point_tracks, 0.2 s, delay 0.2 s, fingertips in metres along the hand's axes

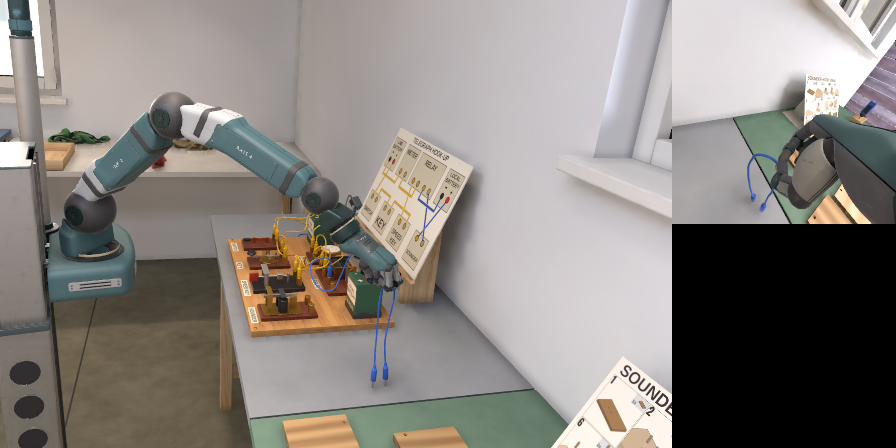R 99 136 1234, 19 83 53, 72 25 -65, 0, tips 18 39 107, 20 51 108, 7 44 66. Base. Camera 755, 7 -94 -33
0: (374.2, 241.7, 1.170)
1: (379.5, 287.3, 1.240)
2: (387.0, 290.4, 1.227)
3 thumb: (0.018, 0.039, 0.107)
4 index: (0.020, 0.051, 0.108)
5 middle: (0.007, 0.044, 0.066)
base: (0.000, 0.000, 0.000)

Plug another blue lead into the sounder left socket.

0: (359.7, 252.2, 1.239)
1: (364.1, 294.4, 1.311)
2: (371.5, 297.2, 1.299)
3 thumb: (0.018, 0.043, 0.105)
4 index: (0.020, 0.048, 0.106)
5 middle: (0.007, 0.044, 0.067)
